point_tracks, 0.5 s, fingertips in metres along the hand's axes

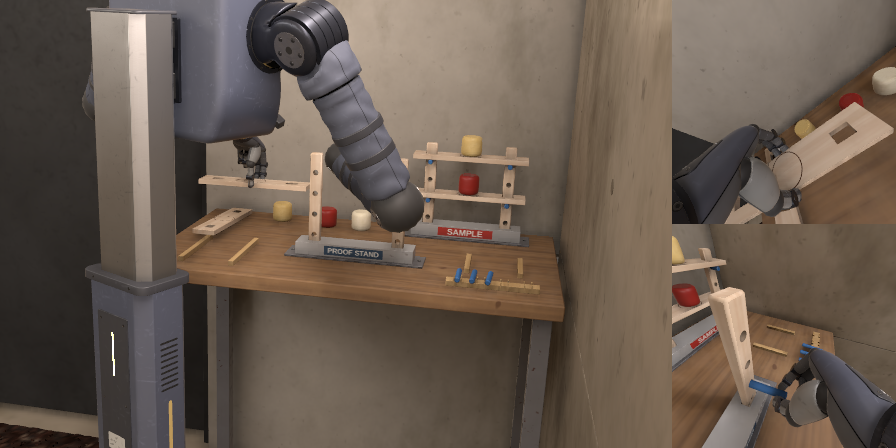R 133 2 1851, 8 72 68, 97 9 -21, 1, tips 15 36 124, 16 58 125, 7 45 63, -10 42 56, -22 42 51. L -210 -115 2137, -3 97 26, -22 24 -95, 52, tips 15 -14 124, 23 -81 125, 6 -81 125, -10 -43 56, -22 -42 51. Base. Camera 585, 3 -97 -26
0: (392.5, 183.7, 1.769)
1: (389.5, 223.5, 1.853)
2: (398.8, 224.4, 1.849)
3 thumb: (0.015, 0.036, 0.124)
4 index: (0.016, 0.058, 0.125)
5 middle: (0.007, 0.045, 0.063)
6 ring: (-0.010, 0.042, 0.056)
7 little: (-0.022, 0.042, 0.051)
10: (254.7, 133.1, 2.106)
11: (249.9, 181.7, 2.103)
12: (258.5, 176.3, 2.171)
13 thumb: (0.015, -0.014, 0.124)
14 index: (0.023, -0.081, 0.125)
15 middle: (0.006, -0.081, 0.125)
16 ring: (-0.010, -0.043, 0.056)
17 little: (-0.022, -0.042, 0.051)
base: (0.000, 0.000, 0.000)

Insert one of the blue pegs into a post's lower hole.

0: (393.0, 182.3, 1.779)
1: (390.9, 222.1, 1.863)
2: (399.6, 222.8, 1.859)
3 thumb: (0.016, 0.043, 0.121)
4 index: (0.017, 0.052, 0.123)
5 middle: (0.007, 0.045, 0.062)
6 ring: (-0.011, 0.042, 0.057)
7 little: (-0.021, 0.041, 0.051)
10: (254.6, 133.0, 2.106)
11: (250.7, 181.0, 2.109)
12: (257.6, 176.7, 2.164)
13 thumb: (0.017, -0.044, 0.117)
14 index: (0.022, -0.066, 0.123)
15 middle: (0.006, -0.065, 0.121)
16 ring: (-0.010, -0.042, 0.056)
17 little: (-0.021, -0.042, 0.051)
